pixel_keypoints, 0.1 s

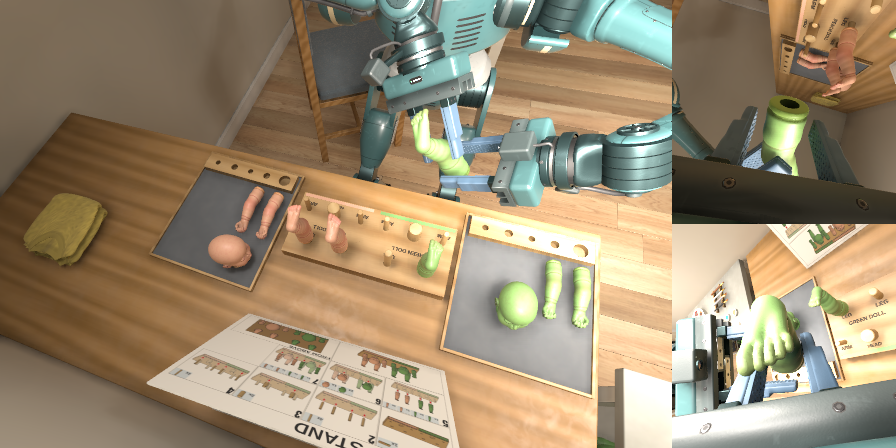R 155 -106 509, 32 89 31, -71 1 71, 33. L 183 -90 528, -70 -9 70, -40 87 -28, 53. Base. Camera 755, -8 -44 -90

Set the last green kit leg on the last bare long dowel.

R584264500611389523598392477 L712406491
